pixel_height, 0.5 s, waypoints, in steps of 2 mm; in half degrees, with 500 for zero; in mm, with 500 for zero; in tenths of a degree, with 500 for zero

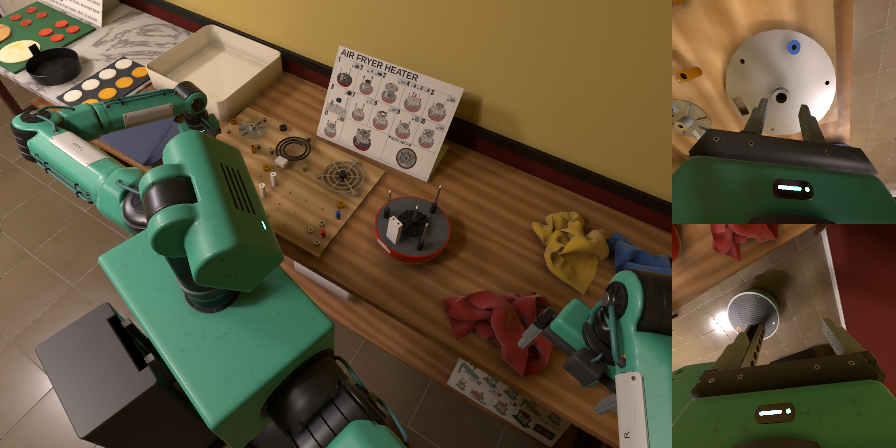R 324 601 180, 0 100 0, 67 0 -74, 110. L -397 967 968, -1 100 -1, -86 -1 -50, 46. Base. Camera 1887, 1 81 58, 100 -1 0

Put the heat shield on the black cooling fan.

R563371643500500500500 L210159444501500499500 B500500500
